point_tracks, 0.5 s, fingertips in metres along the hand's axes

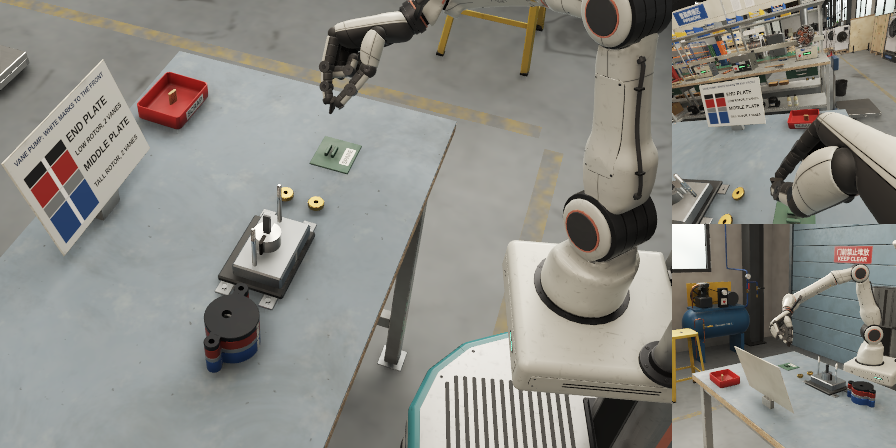R -2 -239 1545, -36 93 7, -89 -36 29, 0, tips 21 55 176, 23 77 178, 9 64 89, -14 60 79, -31 60 72. Base. Camera 1097, 4 -69 -72
0: (357.2, 34.9, 1.537)
1: (338.8, 97.2, 1.542)
2: (329.4, 93.8, 1.548)
3 thumb: (0.021, 0.055, 0.176)
4 index: (0.023, 0.077, 0.178)
5 middle: (0.009, 0.064, 0.089)
6 ring: (-0.014, 0.060, 0.079)
7 little: (-0.031, 0.060, 0.072)
base: (0.000, 0.000, 0.000)

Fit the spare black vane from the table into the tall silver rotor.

0: (337.0, 49.1, 1.446)
1: (318.2, 115.4, 1.451)
2: (308.2, 111.8, 1.457)
3 thumb: (0.022, 0.063, 0.174)
4 index: (0.024, 0.069, 0.175)
6 ring: (-0.014, 0.061, 0.079)
7 little: (-0.031, 0.059, 0.072)
